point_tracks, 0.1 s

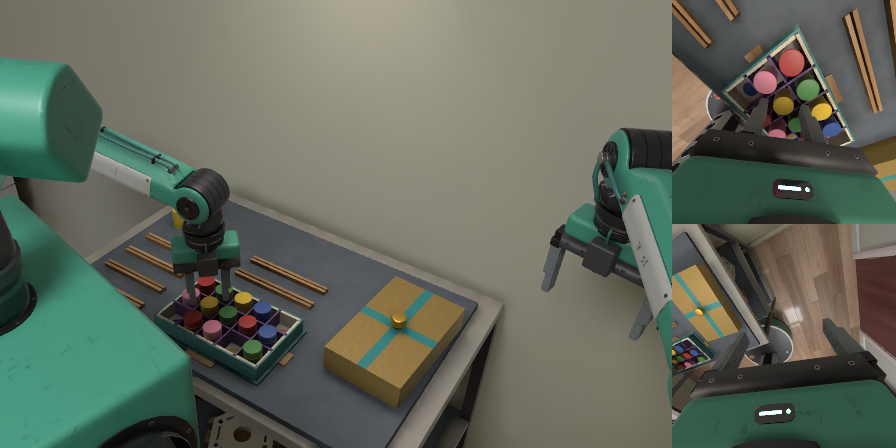R 327 102 823, -5 82 58, 72 43 -55, 110. L -226 125 1146, -5 82 58, 97 -10 23, 46. Base. Camera 858, 5 -81 -58
0: (619.8, 226.7, 0.754)
1: (545.4, 278.6, 0.858)
2: (640.6, 329.7, 0.787)
10: (203.8, 239.4, 1.077)
11: (226.8, 291.1, 1.154)
12: (189.1, 295.7, 1.139)
base: (0.000, 0.000, 0.000)

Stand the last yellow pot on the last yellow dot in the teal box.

0: (620.1, 227.0, 0.753)
1: (545.5, 278.8, 0.858)
2: (640.8, 330.0, 0.787)
10: (200.6, 220.8, 1.083)
11: (223.6, 273.6, 1.160)
12: (186.0, 277.9, 1.145)
